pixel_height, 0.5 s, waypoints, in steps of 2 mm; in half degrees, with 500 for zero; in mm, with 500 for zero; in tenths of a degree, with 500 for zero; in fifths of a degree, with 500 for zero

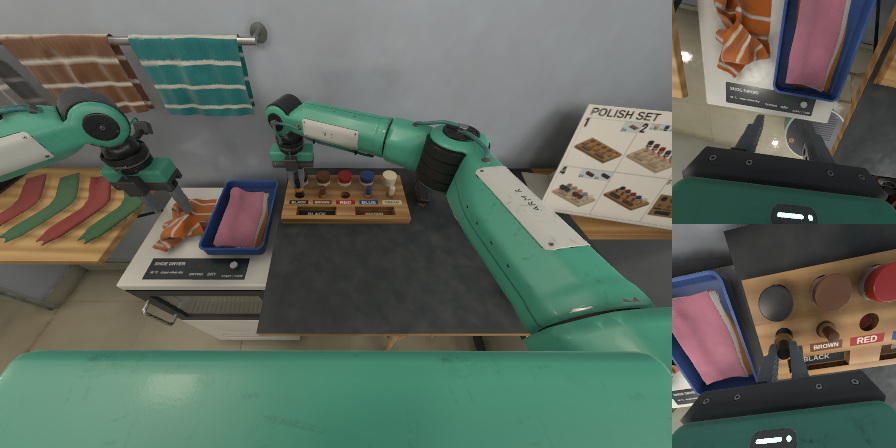R -117 465 523, 0 100 0, 100 0 0, 16. L -378 384 348, 0 100 0, 100 0 0, 58. Base. Head 0 52. Camera 1394, 0 79 61, 100 0 0

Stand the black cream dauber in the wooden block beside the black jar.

R297183460500500500493 L171206505 B500500500
